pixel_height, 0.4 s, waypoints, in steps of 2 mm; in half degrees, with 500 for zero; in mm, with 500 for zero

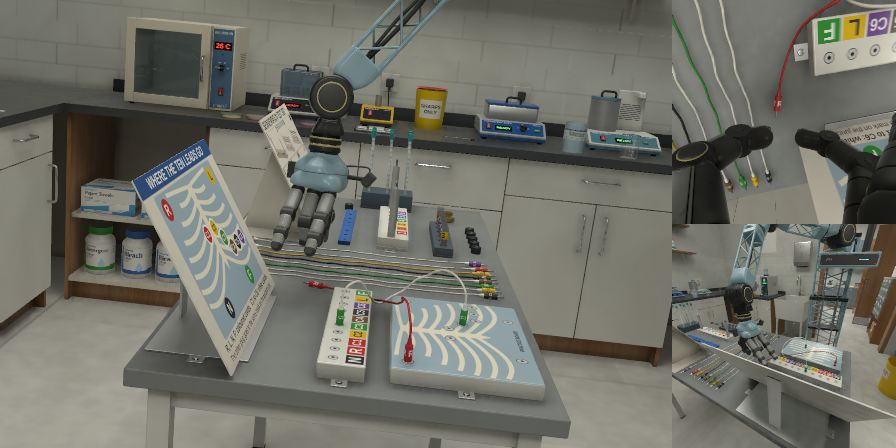R -5 417 1517, -3 99 -11, -27 -12 -96, 24, tips 0 -25 158, 30 125 157, 0 23 160, -30 124 157. Camera 1298, 2 24 97, 100 -9 0

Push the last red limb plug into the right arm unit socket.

R320279409500512500500t500500500i500499500m500499501r500500500
